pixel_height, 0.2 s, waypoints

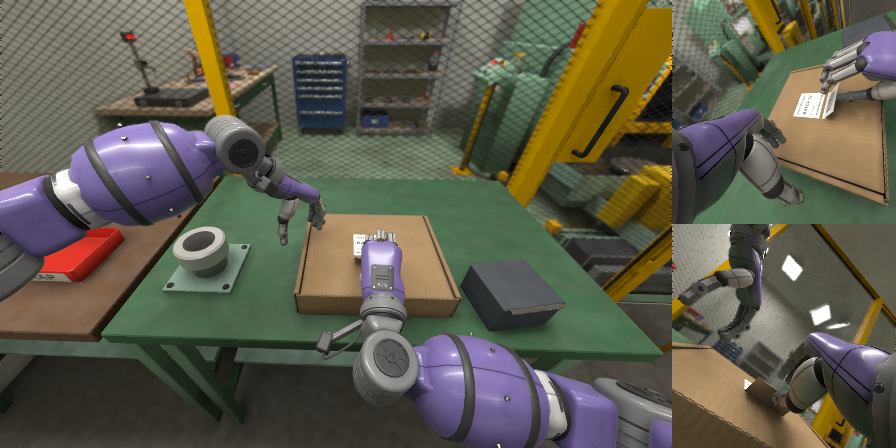R 75 356 346, 15 57 81, 2 -82 57, 20, tips 15 30 124, 21 64 126, 4 65 126, -12 65 122. L -71 341 398, -5 100 -8, -73 -9 -68, 71, tips 15 -3 125, 21 -90 125, 4 -90 125, -13 -91 122. Base. Head 0 39. Camera 461, 0 63 78, 100 0 0

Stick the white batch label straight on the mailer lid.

R373253105500500500502t500497501i500501500m500500500r500500499 L324233114500500500500t500500500i500500500m500500500r500500500 B500500500
